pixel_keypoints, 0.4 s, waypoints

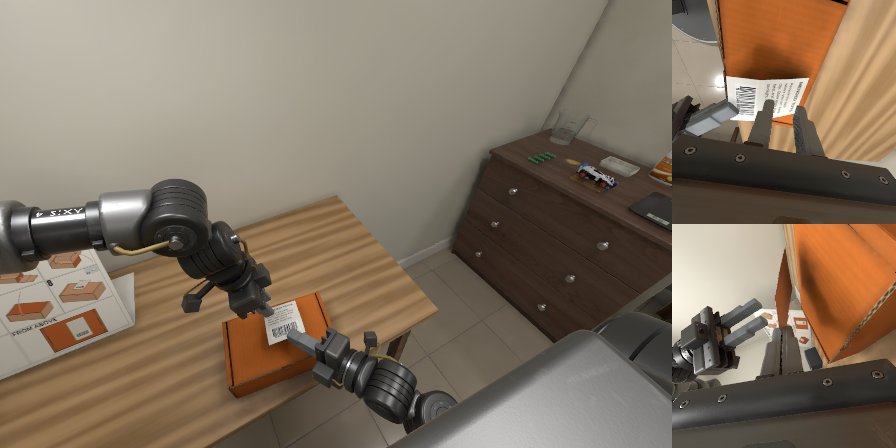R -85 230 567, -85 -24 47, 7 83 56, 0. L -148 170 585, 23 62 75, -36 -66 66, 25. Base. Head -25 44. Camera 693, 0 -72 -69

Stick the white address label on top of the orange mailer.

R509722535459678534461684528 L428582560447608550451634552 B500500500
